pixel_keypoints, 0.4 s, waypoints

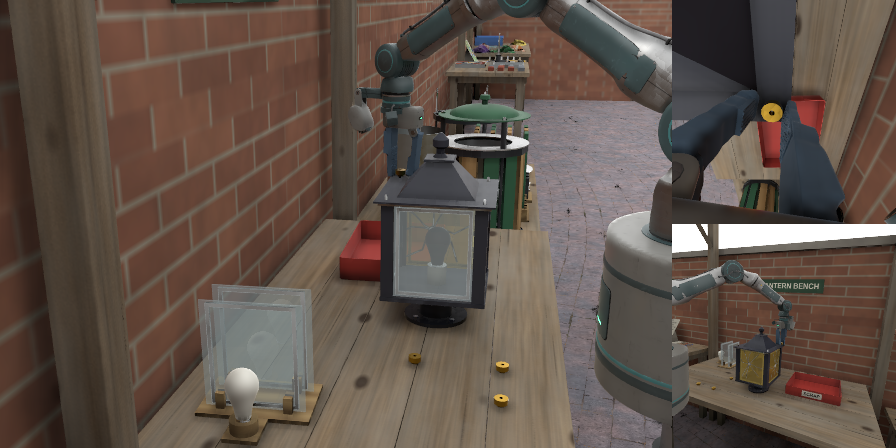R 135 -123 1710, 0 96 29, -88 -14 46, 32. Base. Camera 684, -1 -96 -29

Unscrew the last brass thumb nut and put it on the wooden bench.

R563340503564422496560414511 B500500500
